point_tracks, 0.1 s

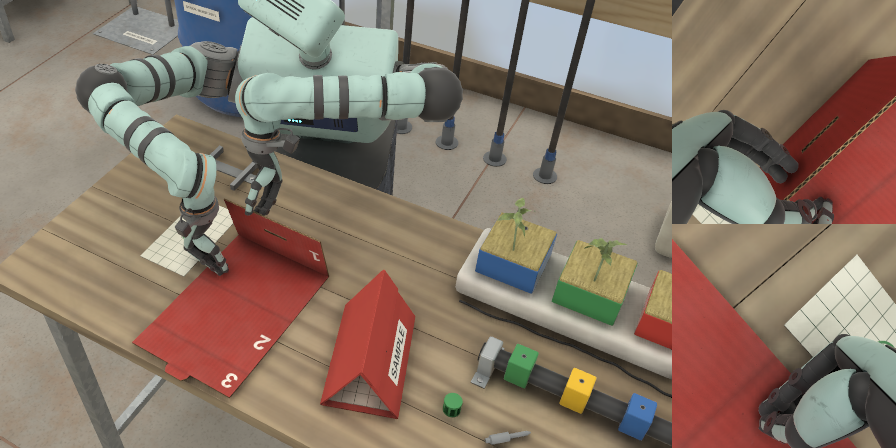R -208 80 1350, 56 76 32, -67 18 72, 0, tips 12 30 104, 18 37 104, 4 35 101. L -141 -23 1306, -38 93 1, -32 -13 -94, 25, tips 13 -21 104, 17 -58 105, 4 -59 106. Base. Camera 1027, 0 -70 -71
0: (176.8, 216.6, 1.311)
1: (222.0, 267.0, 1.343)
2: (215.8, 268.6, 1.358)
3: (0.012, 0.030, 0.104)
4: (0.018, 0.037, 0.104)
5: (0.004, 0.035, 0.101)
10: (279.9, 145.5, 1.306)
11: (248.2, 207.8, 1.285)
12: (259.4, 211.6, 1.328)
13: (0.013, -0.021, 0.104)
14: (0.017, -0.058, 0.105)
15: (0.004, -0.059, 0.106)
base: (0.000, 0.000, 0.000)

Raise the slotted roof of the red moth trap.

0: (177.9, 219.1, 1.314)
1: (222.9, 269.4, 1.346)
2: (216.7, 270.9, 1.361)
3: (0.012, 0.035, 0.102)
4: (0.020, 0.043, 0.105)
5: (0.003, 0.041, 0.104)
10: (277.0, 150.9, 1.301)
11: (245.5, 213.6, 1.282)
12: (256.1, 217.0, 1.322)
15: (0.004, -0.055, 0.105)
